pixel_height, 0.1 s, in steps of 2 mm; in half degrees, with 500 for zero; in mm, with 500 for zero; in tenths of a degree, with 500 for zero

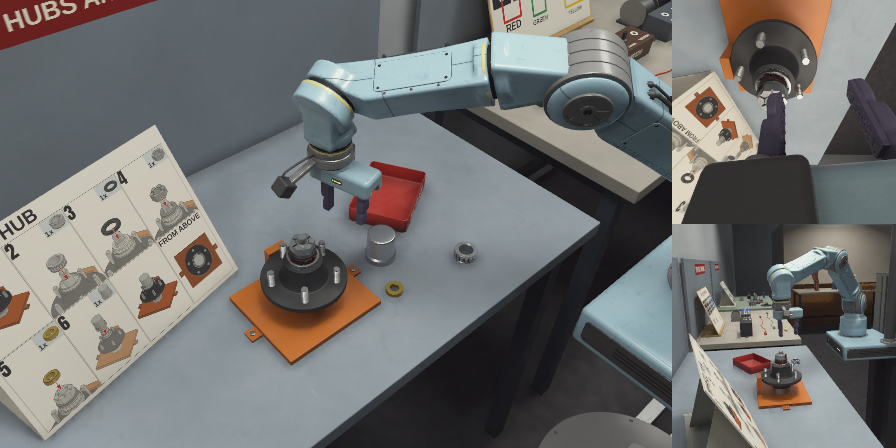R -7 680 762, 1 100 0, 82 -1 -57, 50. Base. Camera 1755, 0 69 72, 100 0 0

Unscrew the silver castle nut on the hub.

R311203536500541500500 B500500500
